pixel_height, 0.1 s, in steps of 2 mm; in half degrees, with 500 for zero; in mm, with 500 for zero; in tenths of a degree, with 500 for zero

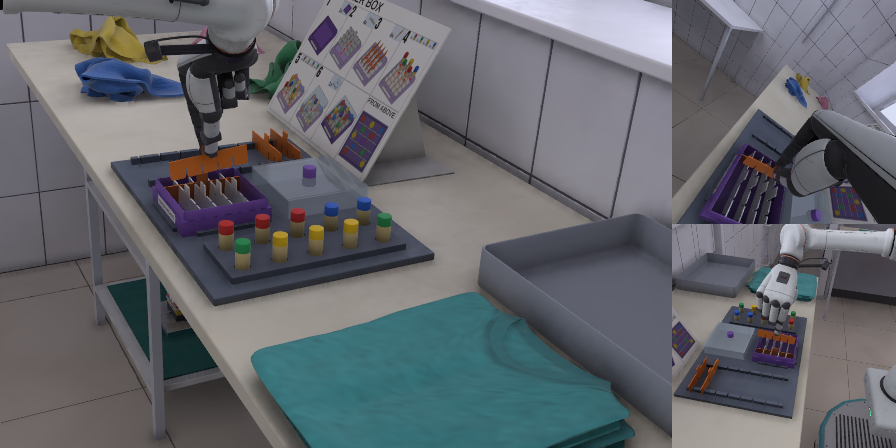R -167 478 1254, 5 99 12, -40 -10 91, 0, tips 21 56 176, 23 74 178, 9 64 89, -14 60 80, -31 60 73. Base. Camera 1460, 2 43 90, 100 -5 0

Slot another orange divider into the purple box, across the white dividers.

R207145488498498501500t501512496i502487495m500500500r500500500l501500500 B500500500
